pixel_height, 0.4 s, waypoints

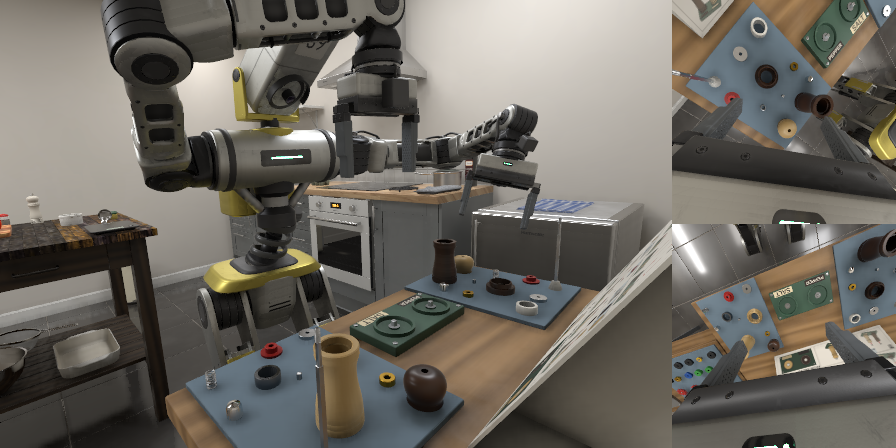R 63 17 521, 0 100 0, 82 0 58, 110. L 319 137 722, -32 91 -25, -91 -23 34, 110. Base. Camera 284, -1 19 98, 100 5 0

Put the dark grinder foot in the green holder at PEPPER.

R379166266 L497229129533457483500 B500500500
